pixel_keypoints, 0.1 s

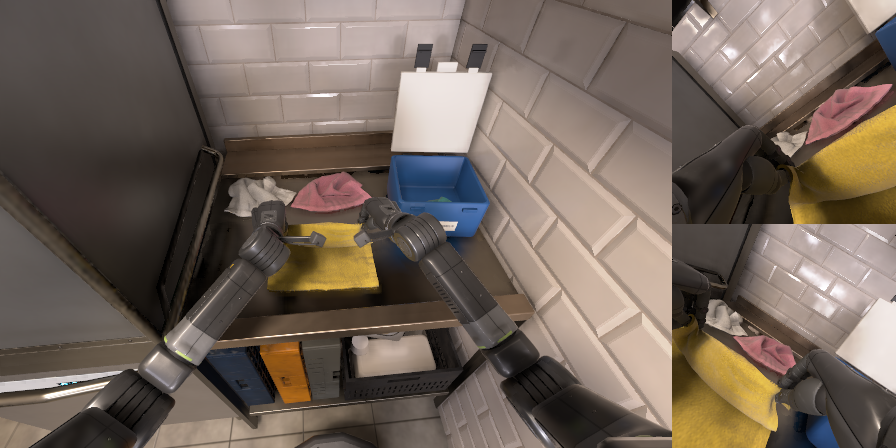R 72 6 739, -23 39 89, -20 -91 35, 0, tips 15 46 125, 23 54 127, 7 55 128, -12 47 121, -27 49 110. L -142 3 754, -6 27 96, 13 96 -26, 0, tips 15 -41 125, 22 -52 126, 3 -50 126, -12 -47 122, -28 -49 109. Base. Head -6 46. Camera 1475, 0 -70 -72

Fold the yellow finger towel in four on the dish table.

R544455532528496524526485525t506539479i496475489m497484491r500500500l500500500 L437470535444498530443488530t504461479i496525488m502510494r500499500l500500500 E500500
